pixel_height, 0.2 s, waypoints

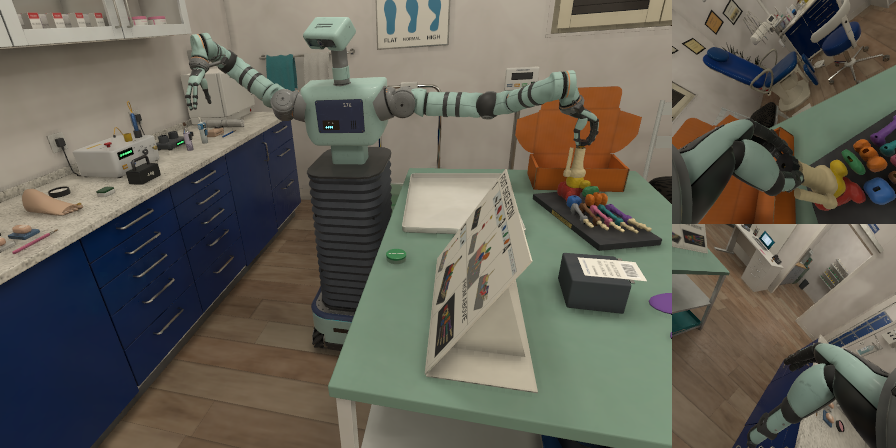R -473 204 1426, 0 100 0, -27 0 -96, 81, tips 13 -10 103, 18 89 104, 3 90 105. L 730 379 1235, 1 100 0, -97 1 -24, 23, tips 14 -22 104, 18 -56 105, 3 -59 105. Base. Camera 600, -3 44 90, 100 8 0

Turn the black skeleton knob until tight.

R201103397t500500500 L582141220500550501485t499488496i500509497m501507498 B500500500
